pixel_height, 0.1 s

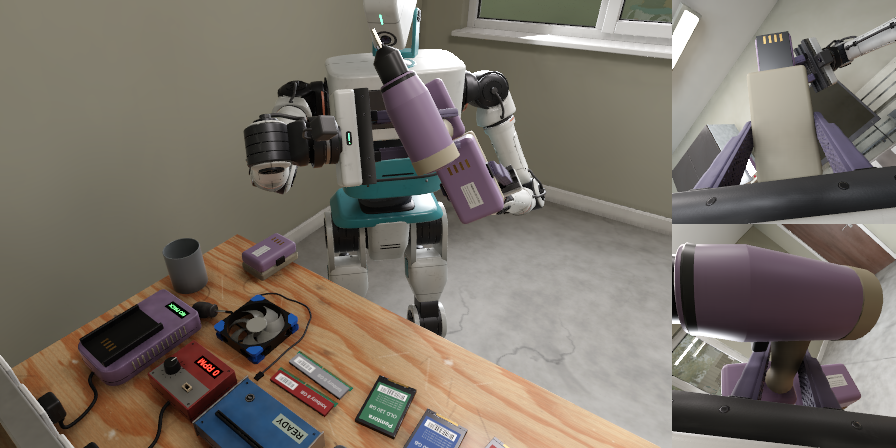R 150 262 642, 98 3 20, 6 90 -43, 34. L 213 387 722, -45 -56 -70, -85 50 14, 76. Camera 693, -2 54 84, 100 4 0

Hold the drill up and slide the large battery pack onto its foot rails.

R447126434499500501466 L468172316499500500490
